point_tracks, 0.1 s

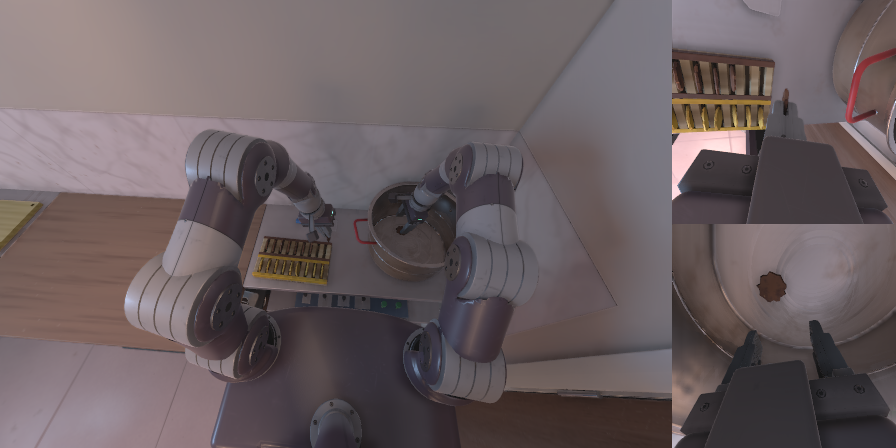R 240 -6 862, -16 48 86, 11 88 -47, 59. L -30 25 763, 25 51 82, 96 -1 -29, 4. Base. Camera 1615, 0 -55 -84
0: (416.9, 202.9, 0.758)
1: (399.0, 211.9, 0.880)
2: (404.4, 231.1, 0.843)
10: (313.5, 210.1, 0.664)
11: (329.3, 231.0, 0.760)
12: (322.2, 231.0, 0.766)
base: (0.000, 0.000, 0.000)

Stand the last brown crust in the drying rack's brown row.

0: (414.5, 203.3, 0.791)
1: (400.8, 213.7, 0.913)
2: (406.7, 231.7, 0.872)
10: (311.1, 217.1, 0.692)
11: (319.8, 237.6, 0.791)
12: (313.9, 237.2, 0.794)
